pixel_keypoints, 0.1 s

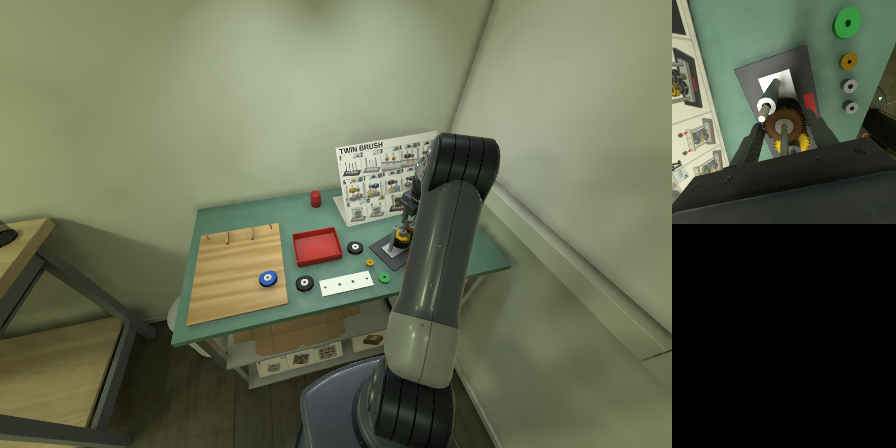R 263 6 870, 0 70 72, 58 58 -57, 61. Base. Head -16 46. Camera 1543, 0 -69 -72

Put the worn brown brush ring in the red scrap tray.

R583461500567492496583510503 E499500
